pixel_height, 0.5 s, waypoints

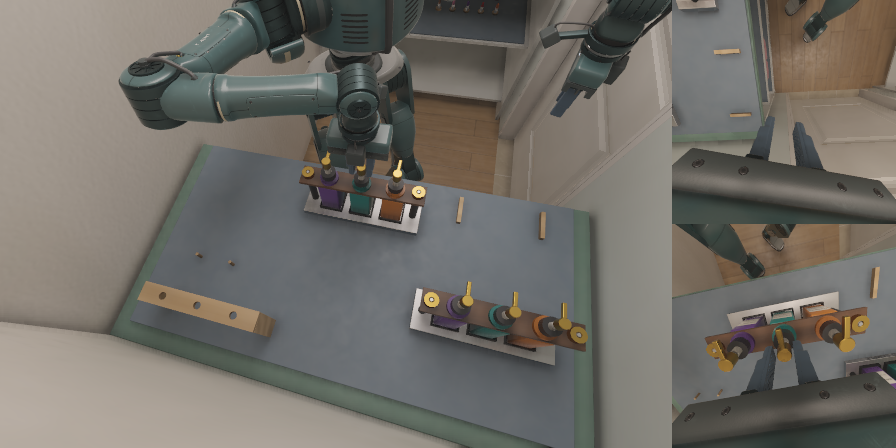R -2 583 374, 0 100 0, 97 0 -22, 26. L 393 538 471, 0 100 0, 51 0 86, 27. Base. Camera 783, -8 91 40, 100 9 0

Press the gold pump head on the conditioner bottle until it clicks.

R360167202500500500485 L560103244499500500500 B500500500
